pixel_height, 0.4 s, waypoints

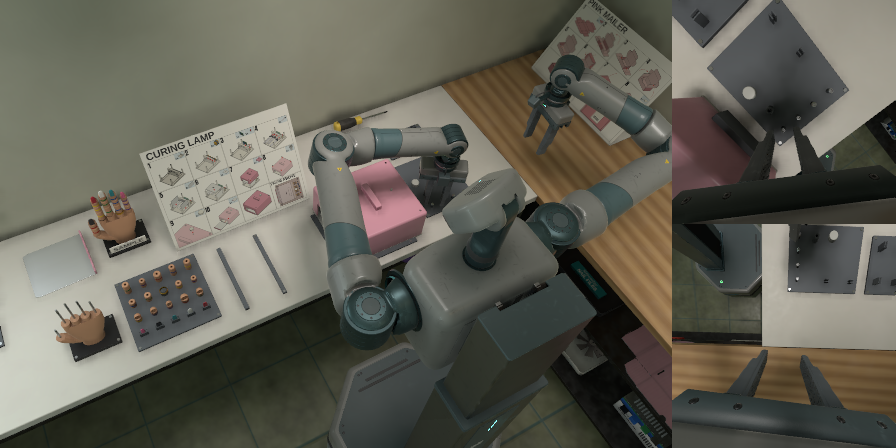R 628 1276 1185, 0 100 0, -36 0 93, 60. L 349 1418 1072, 0 100 0, 100 0 -8, 35. Base. Camera 1464, 3 82 57, 100 -4 0

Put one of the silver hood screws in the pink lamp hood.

R534141188500500500500 L432200035500500500486 B500500500
